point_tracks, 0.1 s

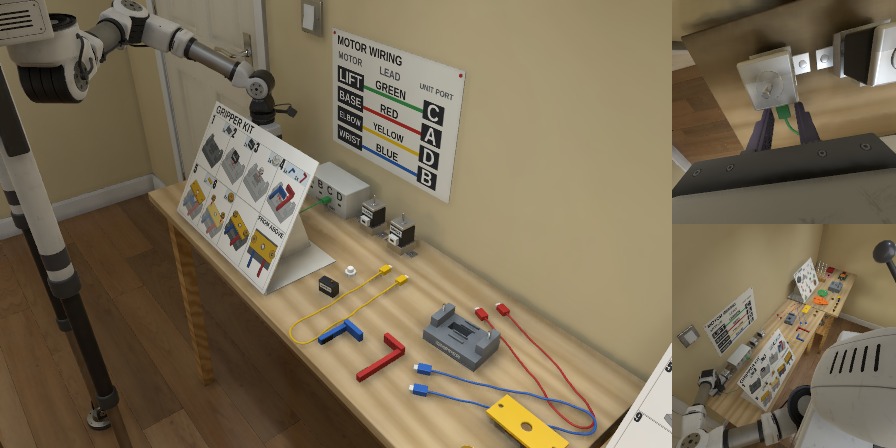R -199 -184 1588, 0 83 56, 61 44 -66, 30. Base. Camera 766, 0 -83 -55
0: (262.4, 120.0, 1.521)
1: (261.1, 155.9, 1.605)
2: (270.3, 162.2, 1.572)
base: (0.000, 0.000, 0.000)

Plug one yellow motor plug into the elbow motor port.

0: (262.4, 119.3, 1.520)
1: (261.0, 155.2, 1.604)
2: (270.2, 161.6, 1.571)
